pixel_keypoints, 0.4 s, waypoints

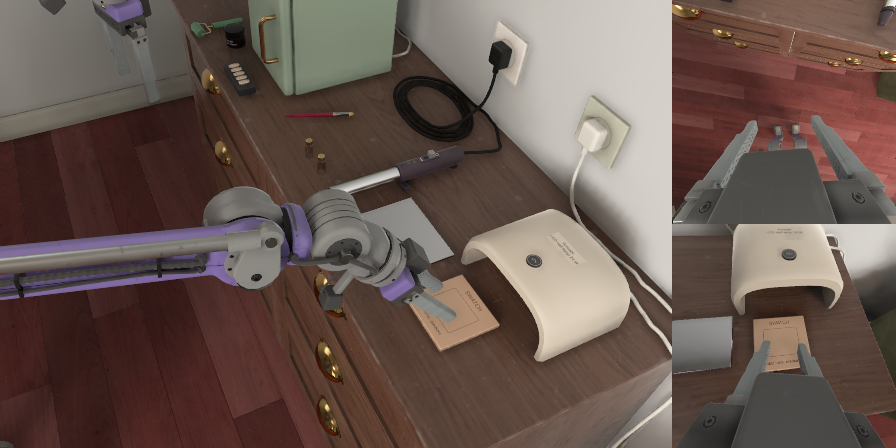R 144 104 837, 61 41 68, 24 72 -65, 40. L -303 -220 923, -1 67 74, 65 57 -50, 80. Camera 735, 1 -67 -74

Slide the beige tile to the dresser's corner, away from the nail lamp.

R557569510
